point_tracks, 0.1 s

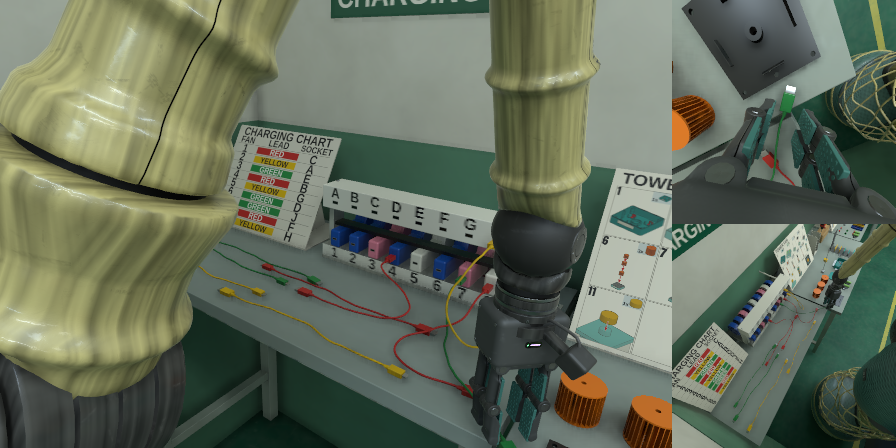R 200 227 544, -2 94 34, -99 3 -13, 33. Base. Camera 435, 2 -94 -34
0: (519.1, 326.9, 0.503)
1: (524.4, 412.2, 0.548)
2: (482.1, 416.0, 0.541)
base: (0.000, 0.000, 0.000)

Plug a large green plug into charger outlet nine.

0: (519.2, 326.9, 0.504)
1: (524.5, 412.3, 0.548)
2: (482.2, 416.1, 0.541)
